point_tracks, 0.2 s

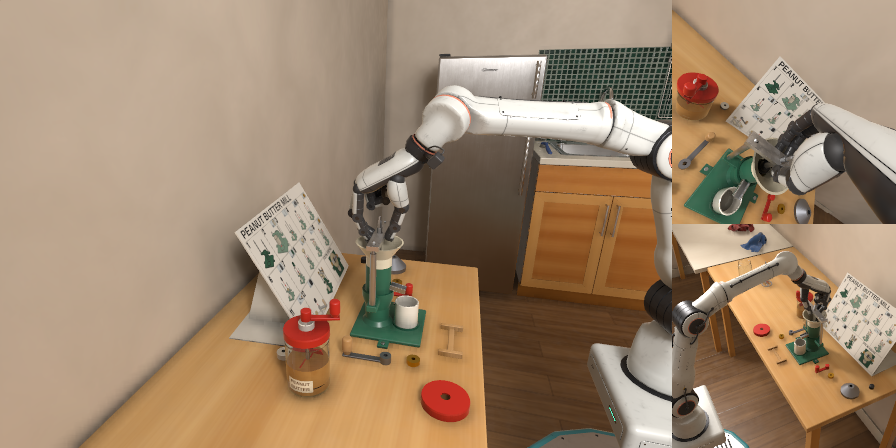R 97 18 923, 6 88 46, -96 -8 27, 21, tips 21 46 176, 34 87 178, 9 88 178, -14 60 80, -31 59 72. Base. Camera 568, -1 -94 -34
0: (378.0, 180.9, 0.867)
1: (387.6, 232.0, 0.917)
2: (369.6, 230.4, 0.928)
3: (0.021, 0.046, 0.176)
4: (0.034, 0.087, 0.178)
5: (0.009, 0.088, 0.178)
6: (-0.014, 0.060, 0.080)
7: (-0.031, 0.059, 0.072)
base: (0.000, 0.000, 0.000)

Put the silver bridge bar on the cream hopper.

0: (378.0, 182.4, 0.868)
1: (384.2, 233.1, 0.920)
2: (372.9, 232.1, 0.927)
3: (0.023, 0.065, 0.170)
4: (0.032, 0.077, 0.175)
5: (0.009, 0.078, 0.174)
6: (-0.014, 0.061, 0.079)
7: (-0.030, 0.059, 0.072)
